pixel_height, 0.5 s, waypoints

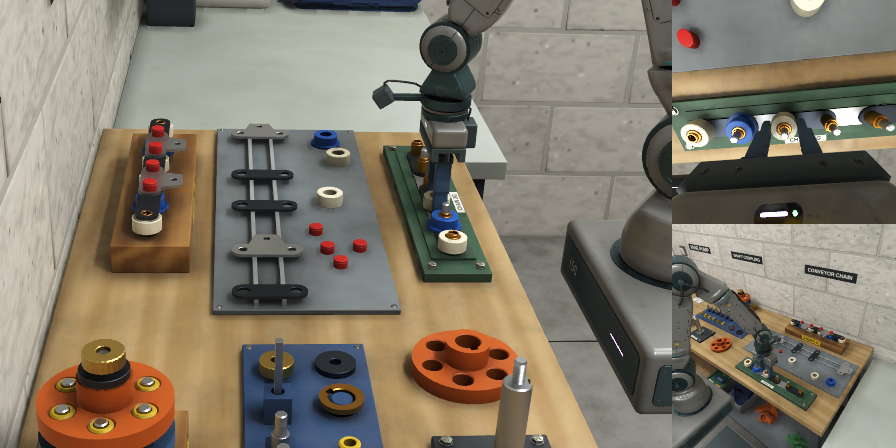R 176 664 1448, 0 100 0, -8 0 100, 36. Base. Camera 698, 2 44 90, 100 -5 0

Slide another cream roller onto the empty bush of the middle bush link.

R436189040500500500510 B500500500
